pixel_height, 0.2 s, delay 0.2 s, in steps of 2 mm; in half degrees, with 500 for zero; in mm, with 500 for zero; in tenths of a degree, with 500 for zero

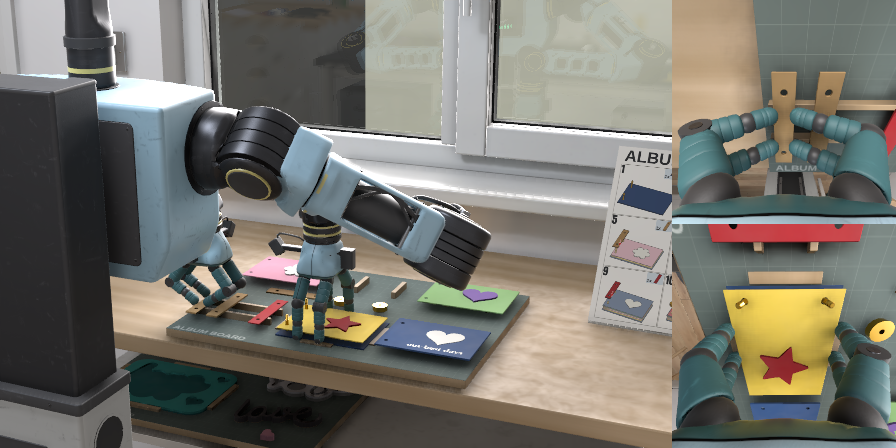R -26 680 1648, 0 100 0, 40 0 92, 102, tips 19 -58 132, 19 60 131, -19 60 131, -19 -58 132. L -220 691 1735, 0 100 0, 91 0 -41, 9, tips 19 13 109, 19 -13 109, -19 -13 109, -19 13 109. Base. Camera 1513, 0 30 95, 100 1 0

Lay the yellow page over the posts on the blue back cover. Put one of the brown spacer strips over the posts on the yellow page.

R323318417500500500502t500498500i500502500m500502500r500498500 L206305411500500500491t500497498i500504497m500504497r500496497 B500500500
